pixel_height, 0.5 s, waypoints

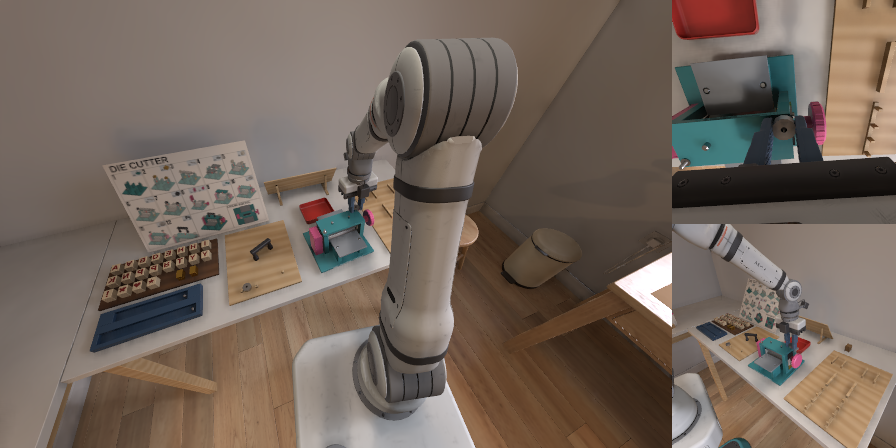R 66 525 538, 0 100 0, 91 0 41, 23. Base. Camera 657, 0 75 66, 100 0 0

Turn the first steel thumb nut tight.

R355206132500487500515 B500500500
